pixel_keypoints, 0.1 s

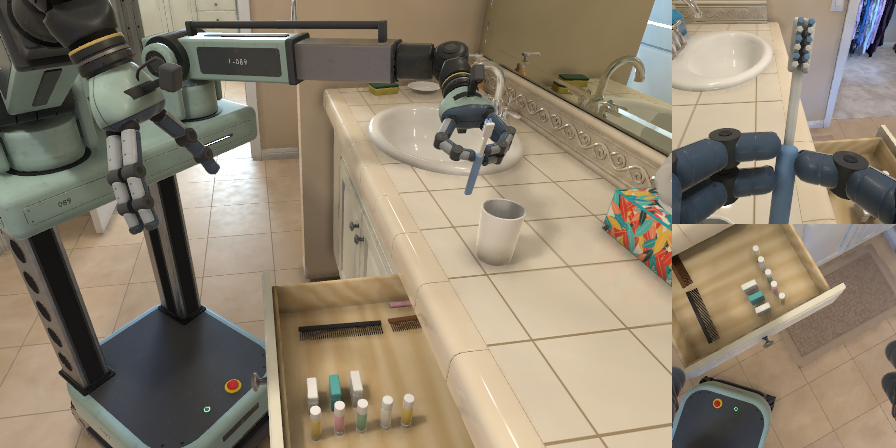R -190 -43 569, 37 84 39, -29 50 -82, 126, tips 0 -75 146, 12 74 147, -12 74 147. L 223 -99 726, 5 81 -58, -100 4 -2, 8, tips 0 15 129, 12 -10 130, -12 -11 130. Camera 690, 1 -85 -53

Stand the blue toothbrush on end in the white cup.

R289304500 L649331524670396510682396514t500493496i500506497m500506497
